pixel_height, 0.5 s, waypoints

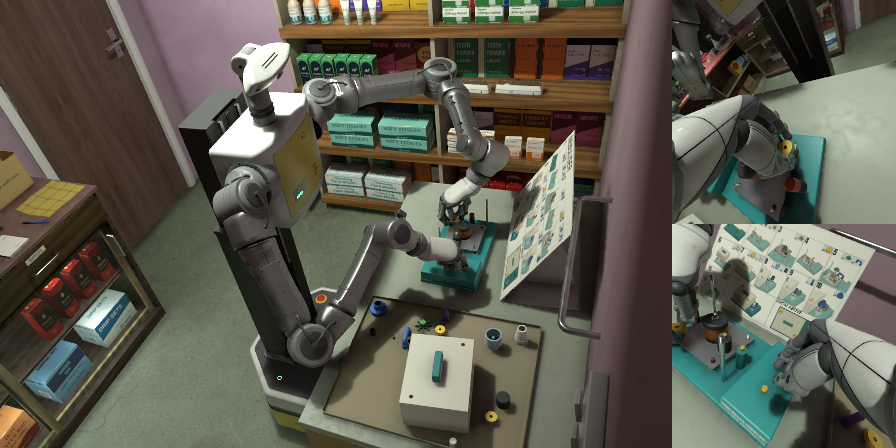R 117 1106 1059, 14 95 26, 98 -9 -19, 5, tips 17 40 134, 26 61 136, 7 61 135, -11 44 71. L 164 1118 1254, 0 100 1, 97 0 26, 22, tips 16 -32 133, 25 -70 135, 6 -70 135, -11 -44 65. Base. Camera 1168, -12 65 75, 98 18 0

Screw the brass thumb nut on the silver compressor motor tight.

R449266048501500502509t500499500i500499499m500516508r500500500 L454217050499419501500t500499501i500498501m500499500r500500506 B500500501
